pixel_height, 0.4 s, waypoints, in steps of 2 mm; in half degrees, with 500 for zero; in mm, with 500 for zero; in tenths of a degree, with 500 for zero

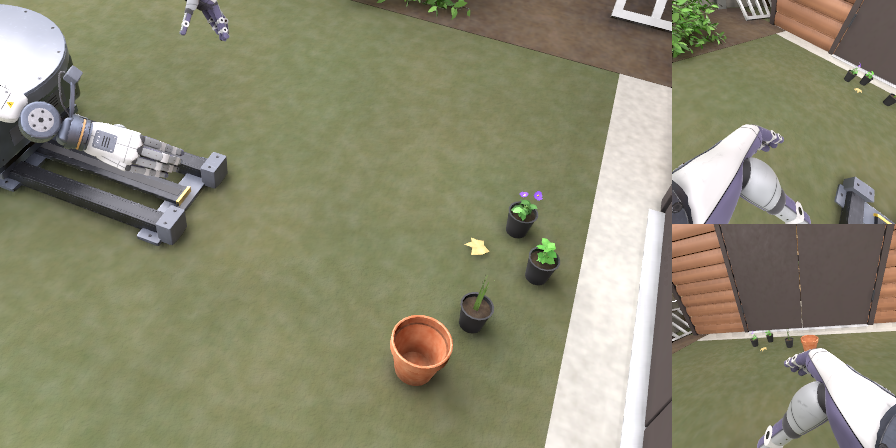R -300 939 1019, 49 68 54, 83 -18 -53, 96, tips 15 -12 123, 21 106 124, 4 106 125, -13 107 122, -28 104 102. L -279 1022 1561, 10 68 -73, -87 -30 -40, 96, tips 15 12 123, 21 -106 124, 4 -106 125, -13 -107 122, -28 -104 102. Base. Camera 1264, 5 75 66, 100 -7 0

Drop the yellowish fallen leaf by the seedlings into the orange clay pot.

B505500494
